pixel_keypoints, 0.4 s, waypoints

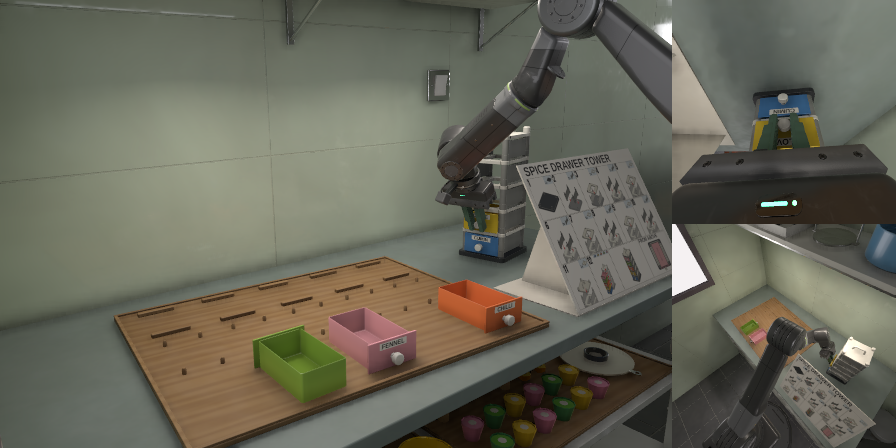R 341 3 1297, 34 78 53, -73 -14 67, 17. Base. Camera 410, -3 -97 -24

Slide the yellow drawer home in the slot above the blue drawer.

R631440505645501509637499501 B500500500
